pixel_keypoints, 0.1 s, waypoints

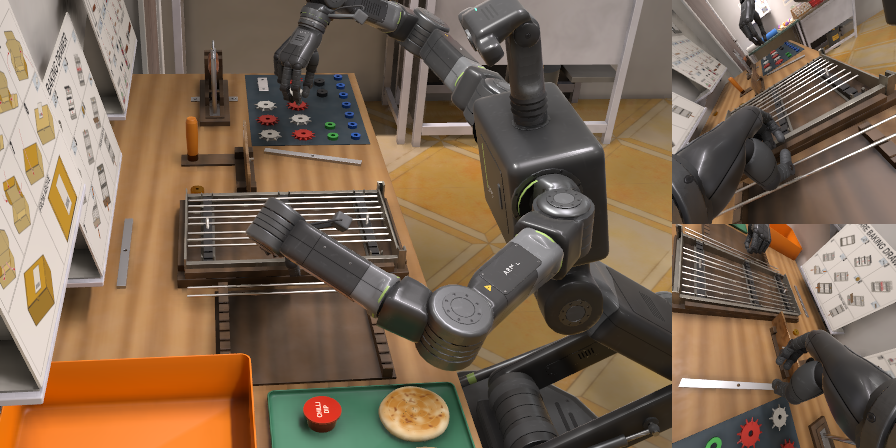R -76 -274 1956, -5 84 54, -54 43 -72, 22, tips 15 28 124, 24 65 125, 6 65 125, -10 40 66, -21 40 59. L -73 70 1600, 8 71 70, 13 69 -72, 4, tips 18 -33 106, 18 -61 108, 6 -43 74, -10 -40 66, -21 -39 59. Base. Camera 1803, 5 -84 -54

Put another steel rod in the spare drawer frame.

R465227500470301501457312499t500500500m500500500r500500499l500500499 L450511482459588487458575484t500501500i499500500m500500500r500500499l500500500 B501500500
